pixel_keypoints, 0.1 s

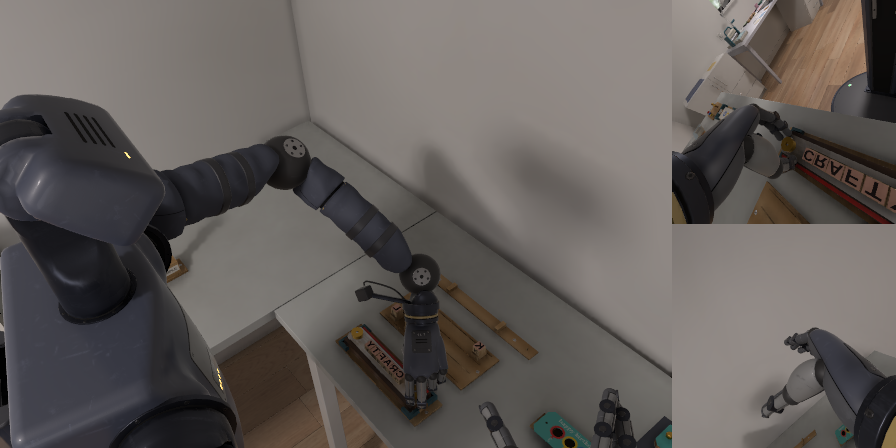R 212 184 618, 8 -70 71, 95 -16 -28, 96, tips 15 -12 123, 21 106 124, 4 106 125, -13 107 122, -28 104 102. L 149 306 1153, 11 76 64, 7 -65 76, 31, tips 14 -24 124, 24 -69 125, 6 -70 125, -10 -41 59, -21 -39 54. Camera 1878, -12 -73 -67

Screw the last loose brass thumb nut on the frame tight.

R732906499652781500772767499 L575683498571728500586762497t500499500i499500500m500500500r500501504l500500503
